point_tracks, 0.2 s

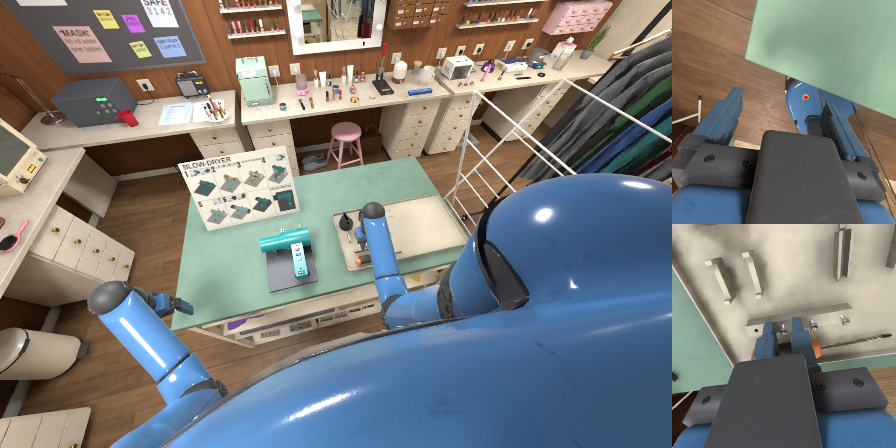R 123 88 926, 0 56 83, 97 -20 13, 20. L -509 290 696, 0 55 83, 90 -36 24, 94. Base. Camera 860, 0 -56 -83
0: (368.3, 228.8, 0.827)
1: (360.2, 245.4, 0.924)
2: (369.4, 243.3, 0.929)
10: (143.4, 307.3, 0.595)
11: (190.3, 308.3, 0.709)
12: (150.8, 325.0, 0.682)
base: (0.000, 0.000, 0.000)

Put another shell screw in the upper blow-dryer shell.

0: (368.2, 228.7, 0.827)
1: (362.5, 244.8, 0.925)
2: (367.1, 243.8, 0.928)
10: (143.4, 307.2, 0.596)
11: (190.3, 308.2, 0.709)
12: (150.8, 324.9, 0.682)
